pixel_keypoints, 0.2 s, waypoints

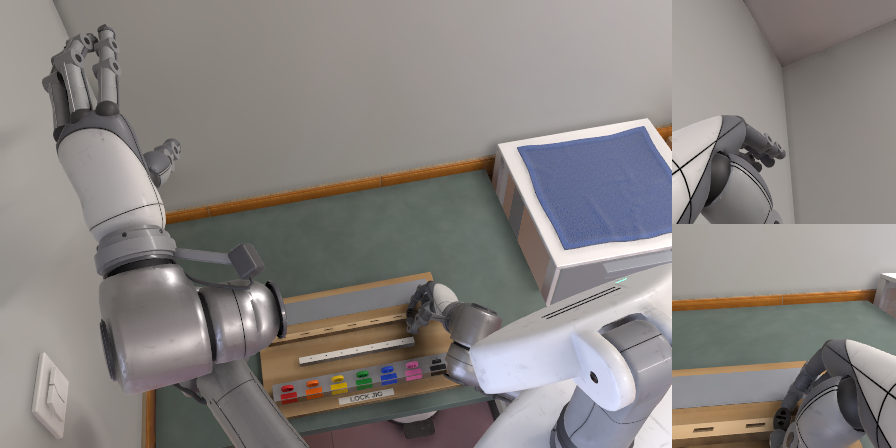R 157 193 1414, -51 47 72, 19 -76 62, 9, tips 17 32 122, 18 69 124, 7 47 77, -11 44 69. L -184 -118 622, -3 -64 77, 44 68 58, 104, tips 9 10 133, 25 -112 135, 6 -113 135, -11 -113 131. Base. Camera 1235, -8 -65 -76

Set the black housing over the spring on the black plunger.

R608597495571636498573625494t500504499i500496499m500500498r500500497 L273420499 B500500500
